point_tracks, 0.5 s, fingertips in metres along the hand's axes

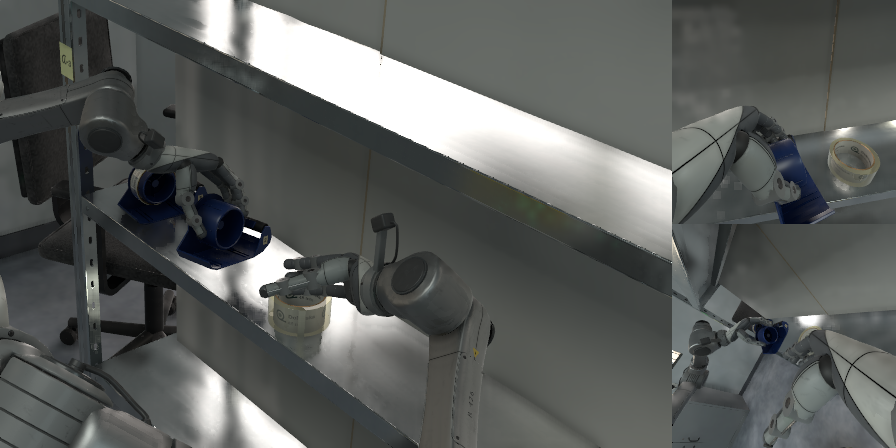R -70 70 1289, -97 9 23, 22 -11 97, 104, tips 9 -10 133, 25 112 135, 7 113 135, -11 113 131. L -183 -8 1558, 37 91 21, -63 41 -67, 65, tips 12 -10 134, 26 -91 135, 7 -92 135, -11 -94 131. Camera 849, 7 -88 -46
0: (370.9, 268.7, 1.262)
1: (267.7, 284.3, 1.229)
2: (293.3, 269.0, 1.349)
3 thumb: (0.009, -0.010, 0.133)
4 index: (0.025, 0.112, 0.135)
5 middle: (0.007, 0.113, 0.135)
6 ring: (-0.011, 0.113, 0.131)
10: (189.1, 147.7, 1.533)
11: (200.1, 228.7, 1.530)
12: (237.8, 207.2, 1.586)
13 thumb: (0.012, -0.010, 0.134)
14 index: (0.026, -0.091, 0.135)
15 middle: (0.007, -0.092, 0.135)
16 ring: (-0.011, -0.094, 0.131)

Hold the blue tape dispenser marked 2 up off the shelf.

0: (369.6, 275.3, 1.302)
1: (274.4, 292.8, 1.248)
2: (284.8, 280.0, 1.371)
10: (187.5, 157.7, 1.492)
11: (184.6, 237.4, 1.457)
12: (226.0, 230.9, 1.497)
13 thumb: (0.017, -0.067, 0.115)
14 index: (0.023, -0.056, 0.127)
15 middle: (0.006, -0.071, 0.130)
16 ring: (-0.011, -0.087, 0.131)
